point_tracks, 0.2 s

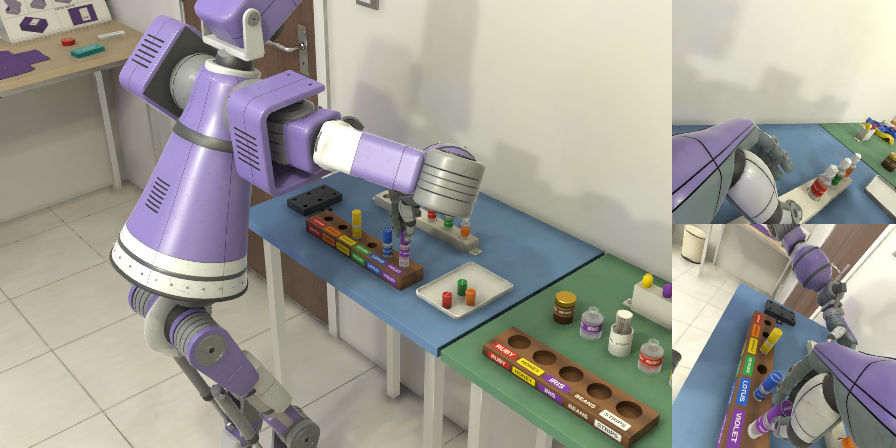R 143 20 1803, 3 86 51, -32 -47 82, 11, tips 14 34 123, 23 59 125, 5 61 125, -10 43 56. L 182 -79 2052, 27 86 -44, -96 18 -24, 35, tips 14 -22 124, 24 -71 126, 6 -72 126, -10 -40 66. Base. Camera 1868, -3 -86 -51
0: (404.0, 181.9, 1.742)
1: (406.4, 236.4, 1.790)
2: (400.6, 229.2, 1.816)
3: (0.014, 0.034, 0.123)
4: (0.023, 0.059, 0.125)
5: (0.005, 0.061, 0.125)
6: (-0.010, 0.043, 0.056)
10: (396.7, 148.2, 2.105)
11: (401.0, 191.6, 2.046)
12: (422.5, 187.7, 2.059)
13: (0.014, -0.022, 0.124)
14: (0.024, -0.071, 0.126)
15: (0.006, -0.072, 0.126)
16: (-0.010, -0.040, 0.066)
base: (0.000, 0.000, 0.000)

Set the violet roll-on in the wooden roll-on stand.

0: (403.9, 184.5, 1.746)
1: (405.3, 237.5, 1.798)
2: (401.6, 232.9, 1.815)
3: (0.015, 0.052, 0.117)
4: (0.022, 0.050, 0.122)
5: (0.006, 0.052, 0.121)
13: (0.015, -0.022, 0.124)
14: (0.024, -0.072, 0.125)
15: (0.007, -0.072, 0.126)
